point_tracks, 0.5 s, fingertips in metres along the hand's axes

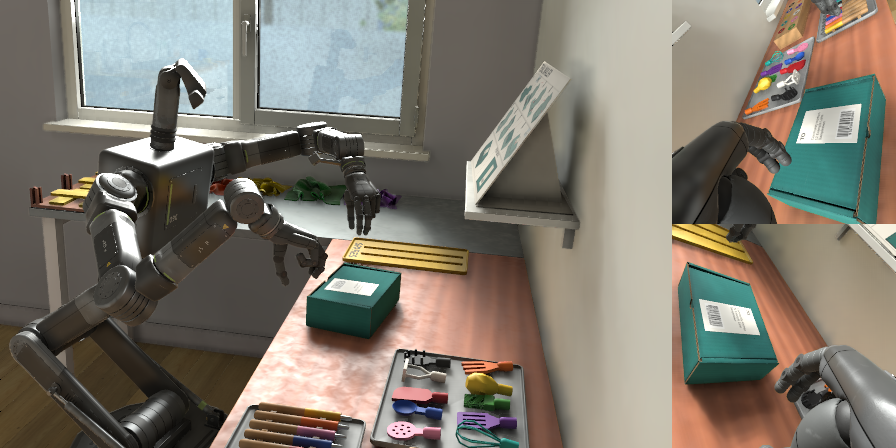R -76 106 1481, 8 93 37, 87 -25 43, 50, tips 15 15 125, 24 79 125, 6 79 125, -10 40 66, -21 39 59. L 54 8 1812, 0 98 18, -33 -17 93, 60, tips 15 -9 124, 23 -84 125, 7 -85 125, -10 -40 66, -22 -39 60. Base. Camera 731, 4 -95 -30
0: (292.6, 220.6, 1.437)
1: (283.6, 278.6, 1.466)
2: (313.3, 269.4, 1.496)
3 thumb: (0.015, 0.015, 0.125)
4 index: (0.024, 0.079, 0.125)
5 middle: (0.006, 0.079, 0.125)
6 ring: (-0.010, 0.040, 0.066)
7 little: (-0.021, 0.039, 0.059)
10: (356.3, 179.3, 1.791)
11: (350.5, 223.4, 1.850)
12: (361.8, 228.9, 1.775)
13 thumb: (0.015, -0.009, 0.124)
14 index: (0.023, -0.084, 0.125)
15 middle: (0.007, -0.085, 0.125)
16 ring: (-0.010, -0.040, 0.066)
17 little: (-0.022, -0.039, 0.060)
base: (0.000, 0.000, 0.000)

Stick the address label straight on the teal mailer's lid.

done
